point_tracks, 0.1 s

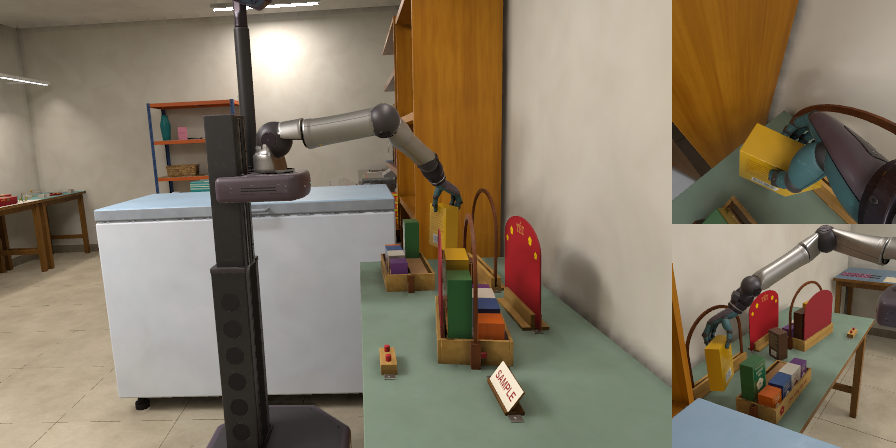R 417 -62 1892, -6 88 48, 95 -9 30, 49, tips 14 14 124, 21 78 126, 4 79 126, -13 78 121, -27 80 109. Base. Camera 523, -5 -98 -17
0: (448.0, 178.5, 1.835)
1: (434.6, 207.7, 1.882)
2: (450.4, 206.2, 1.903)
3: (0.014, 0.014, 0.124)
4: (0.021, 0.078, 0.126)
5: (0.004, 0.079, 0.126)
6: (-0.013, 0.078, 0.121)
7: (-0.027, 0.080, 0.109)
base: (0.000, 0.000, 0.000)

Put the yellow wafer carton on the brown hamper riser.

0: (450.4, 169.8, 1.795)
1: (437.4, 200.0, 1.837)
2: (448.4, 198.6, 1.863)
3: (0.015, 0.022, 0.123)
4: (0.021, 0.074, 0.125)
5: (0.004, 0.077, 0.125)
6: (-0.013, 0.077, 0.121)
7: (-0.027, 0.081, 0.109)
